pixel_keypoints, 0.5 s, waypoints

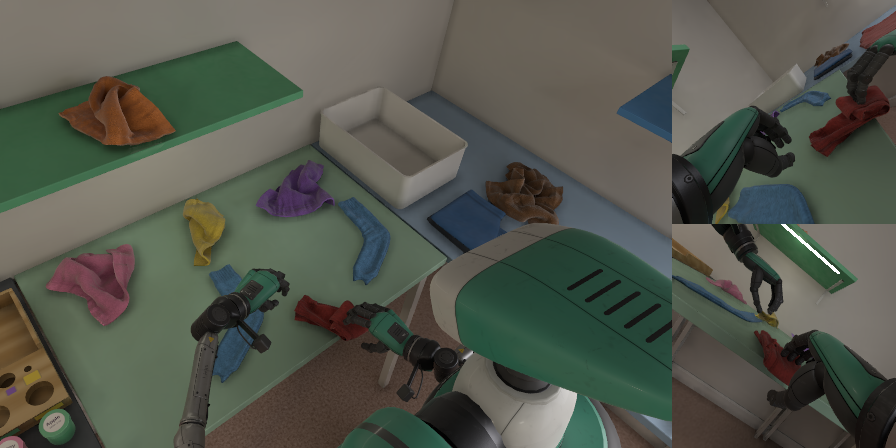R 50 251 1156, -57 20 80, -53 -83 -17, 58, tips 15 10 124, 21 84 125, 4 84 125, -13 84 122, -28 85 109. L -130 165 1136, 20 30 93, -51 84 -16, 14, tips 15 -32 124, 21 -61 125, 4 -62 125, -13 -61 122, -28 -64 109. Base. Camera 1015, 9 -68 -72

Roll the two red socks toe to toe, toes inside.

R556674515522676512513640501t500502500i500497500m500497500r500498500l500498500 L424592500439615501445599500t500500500i500501500m500500500r500501500l500501500 B500500500
